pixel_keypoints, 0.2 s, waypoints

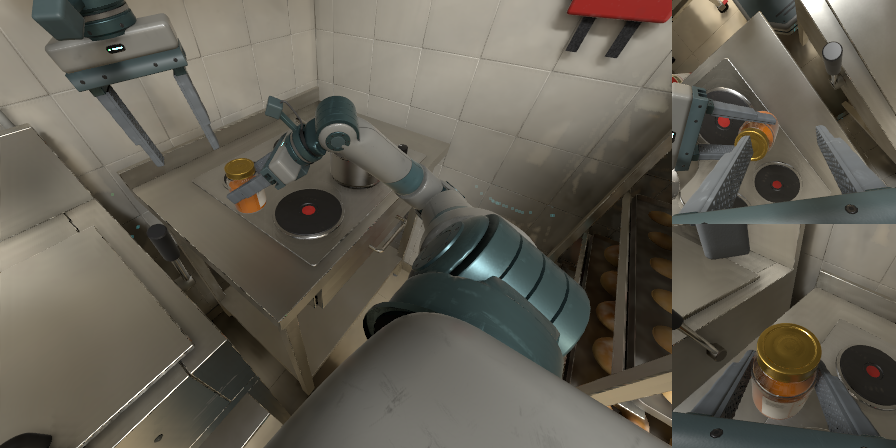R -205 -85 572, -80 32 51, 15 -72 68, 69. L -249 -126 433, 8 61 79, -91 36 -19, 79. Camera 492, 0 -69 -73

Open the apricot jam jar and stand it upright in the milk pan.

R428420468383477465394443449 L330295592336409568393394557
